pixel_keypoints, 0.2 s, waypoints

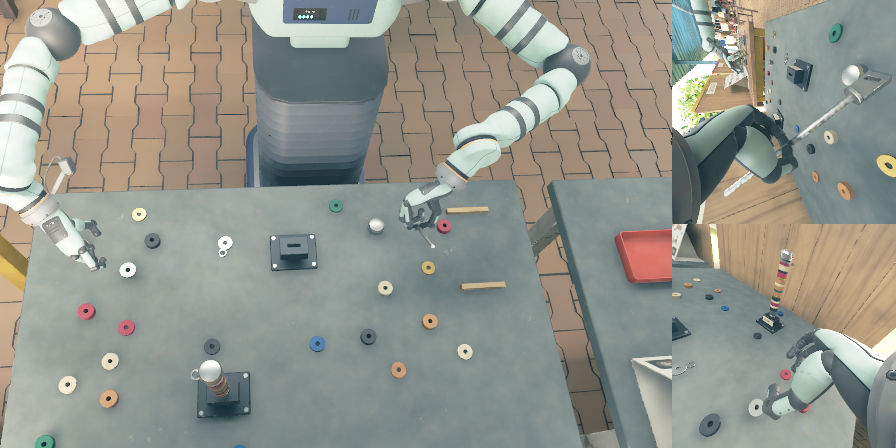R -425 44 1024, 35 25 90, 35 86 -37, 28, tips 13 11 91, 13 67 91, 5 37 62. L 162 15 1117, -1 91 42, 99 -4 12, 0, tips 15 -30 90, 16 -43 91, 5 -38 53. Base. Camera 1142, 10 -43 -90

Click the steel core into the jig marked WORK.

R215512500266516501272554499t500500500i500500500m500500500 L551408500558499474545500473t502484490i504515488m500500501 B500500500
